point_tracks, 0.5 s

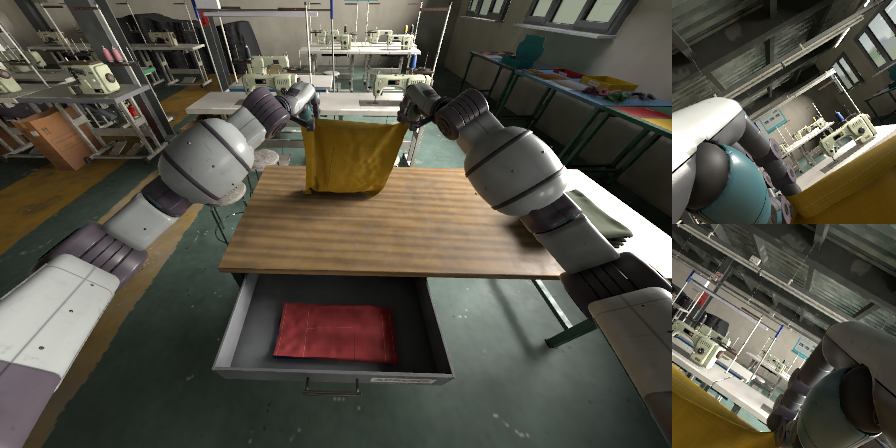R 221 -348 736, -13 6 99, -13 -99 4, 0, tips 18 52 152, 30 60 154, 3 60 154. L -76 -350 733, 18 6 98, -21 98 -2, 0, tips 18 -53 150, 32 -64 153, 5 -69 155. Base. Head 0 45. Camera 1471, 0 -71 -71
0: (421.0, 94.1, 0.617)
1: (402.7, 119.9, 0.735)
2: (401.9, 114.0, 0.736)
3: (0.018, 0.052, 0.152)
4: (0.030, 0.060, 0.154)
5: (0.003, 0.060, 0.154)
10: (299.3, 93.0, 0.615)
11: (311.1, 119.1, 0.732)
12: (312.4, 113.2, 0.733)
13: (0.018, -0.053, 0.150)
14: (0.032, -0.064, 0.153)
15: (0.005, -0.069, 0.155)
base: (0.000, 0.000, 0.000)
head: (0.000, 0.786)

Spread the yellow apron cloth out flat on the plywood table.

0: (421.5, 124.5, 0.615)
1: (403.3, 146.0, 0.733)
2: (402.4, 140.1, 0.734)
3: (0.027, 0.087, 0.135)
4: (0.028, 0.038, 0.142)
5: (0.007, 0.048, 0.147)
10: (300.5, 123.4, 0.613)
11: (311.5, 145.1, 0.730)
12: (312.7, 139.2, 0.731)
13: (0.026, -0.081, 0.137)
14: (0.029, -0.045, 0.143)
15: (0.006, -0.056, 0.148)
